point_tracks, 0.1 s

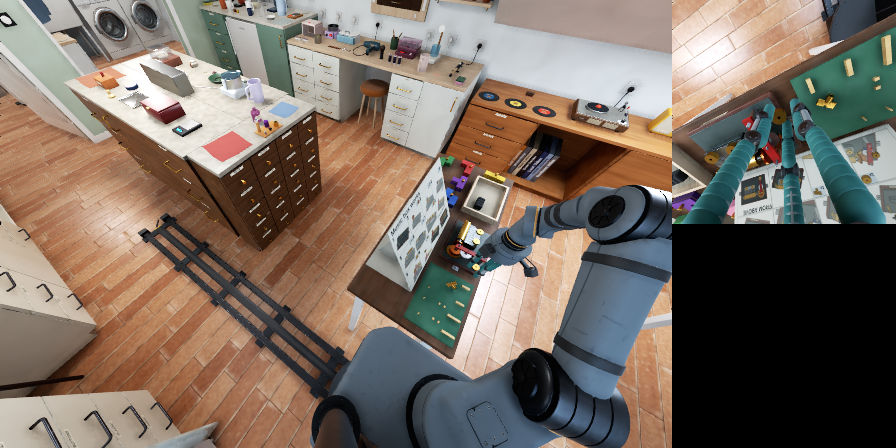R 505 161 802, 0 56 83, -32 78 -53, 30. Base. Camera 821, 0 -57 -82
0: (496.0, 252.8, 0.702)
1: (476.0, 261.8, 0.815)
2: (476.1, 274.1, 0.788)
base: (0.000, 0.000, 0.000)

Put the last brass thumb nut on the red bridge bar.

0: (506.1, 244.3, 0.689)
1: (482.4, 255.1, 0.800)
2: (486.9, 267.2, 0.774)
